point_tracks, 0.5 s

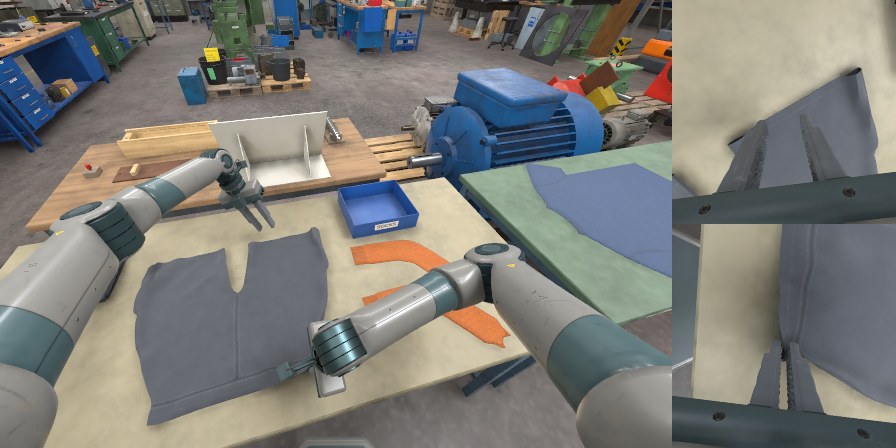R -53 340 635, -22 55 81, -23 -83 50, 8. L -242 4 900, 34 67 66, 94 -24 -25, 40. Base. Head 0 45. Camera 717, 0 -71 -71
0: (322.3, 357.2, 0.539)
1: (314.4, 370.5, 0.628)
2: (312.2, 357.6, 0.642)
10: (244.3, 198.5, 0.821)
11: (272.0, 222.0, 0.893)
12: (256.7, 226.2, 0.908)
base: (0.000, 0.000, 0.000)
head: (-0.001, 0.779)

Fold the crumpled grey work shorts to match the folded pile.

0: (314.3, 358.5, 0.537)
1: (307.0, 371.6, 0.626)
2: (304.9, 359.1, 0.640)
10: (244.2, 198.5, 0.821)
11: (271.9, 222.0, 0.893)
12: (256.7, 226.2, 0.908)
base: (0.002, -0.009, -0.013)
